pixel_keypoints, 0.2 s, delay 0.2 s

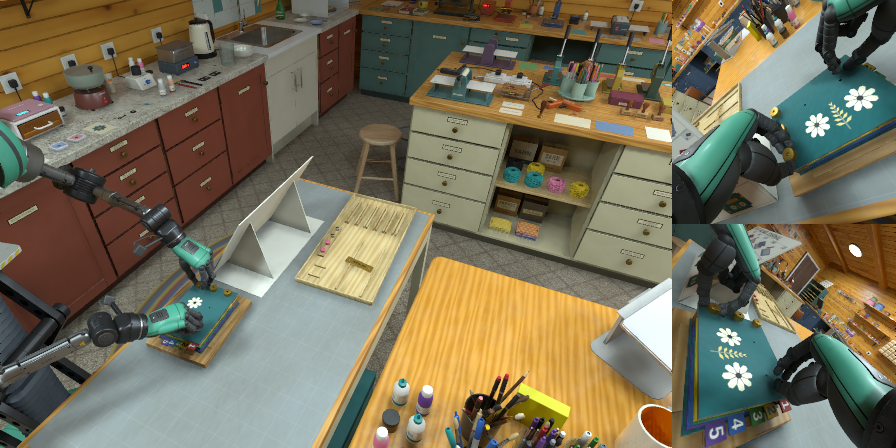R -368 268 1109, 35 58 73, 76 -64 14, 2, tips 15 39 124, 23 56 126, 6 56 126, -10 40 66, -21 39 60. L -390 167 1243, -1 78 62, -94 -21 25, 15, tips 14 -31 125, 25 -60 126, 6 -60 126, -10 -41 66, -21 -39 59. Base. Camera 977, 1 -79 -61

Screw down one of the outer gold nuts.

R327628504351665503363651504t499487503i500499500m500499500r500500500l500500500 L356540501361587496368584506t503485496i498508497m499508496r500500495l500500496 B500500500
